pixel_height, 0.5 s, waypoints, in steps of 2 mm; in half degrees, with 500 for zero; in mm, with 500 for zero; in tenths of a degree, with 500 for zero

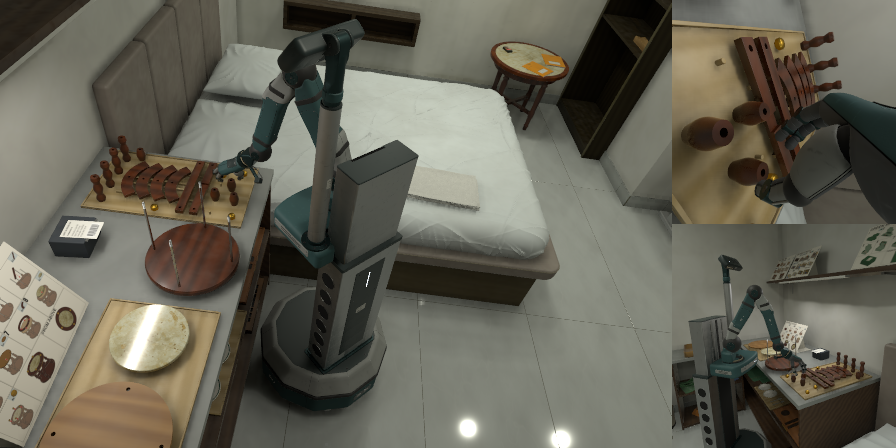R -271 1177 1372, -5 88 46, -99 0 -12, 50, tips 15 14 124, 24 79 125, 6 80 125. Base. Camera 2048, 8 71 70, 99 -11 0

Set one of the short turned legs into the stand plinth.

R231183409500505500501t500500500i500500500m500500500 B500500500
